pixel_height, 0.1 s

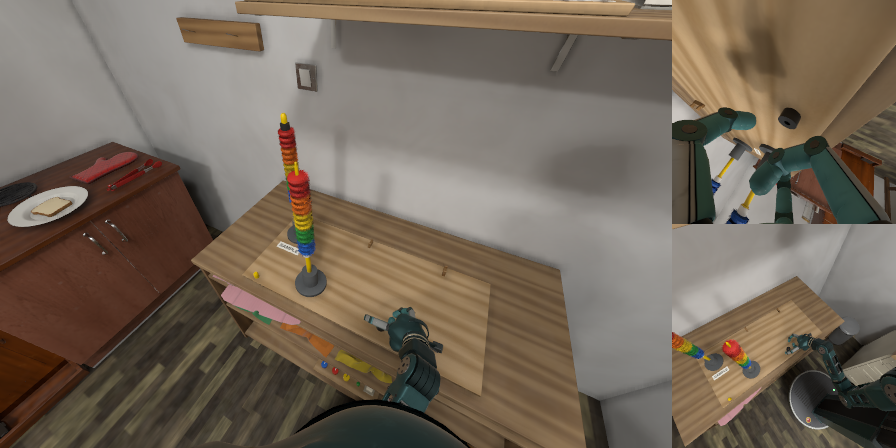R 143 721 310, -30 77 56, -75 16 -64, 64, tips 0 -44 144, -19 -11 99, -49 28 152. Base. Head 23 45. Camera 772, 0 70 71, 100 0 0

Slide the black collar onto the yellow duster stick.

R384324051500500500498t500505499i500500500m504498500 B500500500
